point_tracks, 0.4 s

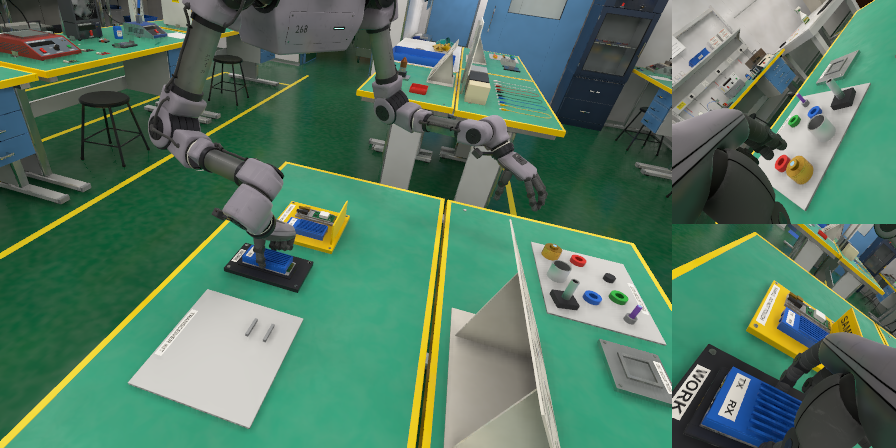R -160 79 939, -11 82 56, 44 -46 77, 28, tips 15 17 124, 23 74 125, 5 45 63, -12 43 55, -28 40 51. L 523 -66 1126, 11 89 44, -65 -27 71, 96, tips 15 12 123, 26 -105 124, 5 -106 125, -16 -106 122, -40 -102 103. Base. Camera 641, 11 -82 -56
0: (270.0, 214.1, 0.872)
1: (263.2, 260.8, 0.920)
2: (274.5, 250.5, 0.957)
3: (0.015, 0.017, 0.124)
4: (0.023, 0.074, 0.125)
5: (0.005, 0.045, 0.063)
6: (-0.012, 0.043, 0.055)
7: (-0.028, 0.040, 0.051)
10: (519.2, 160.5, 1.074)
11: (496.3, 195.8, 1.168)
12: (535.4, 204.9, 1.085)
13: (0.015, 0.012, 0.123)
14: (0.026, -0.105, 0.124)
15: (0.005, -0.106, 0.125)
16: (-0.016, -0.106, 0.122)
17: (-0.040, -0.102, 0.103)
base: (0.000, 0.000, 0.000)

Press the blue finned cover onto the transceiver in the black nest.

0: (269.9, 213.3, 0.870)
1: (265.1, 258.3, 0.925)
2: (272.8, 251.2, 0.950)
3: (0.019, 0.041, 0.119)
4: (0.021, 0.051, 0.119)
7: (-0.027, 0.039, 0.052)
10: (519.3, 160.3, 1.073)
11: (496.4, 195.6, 1.167)
12: (535.5, 204.8, 1.085)
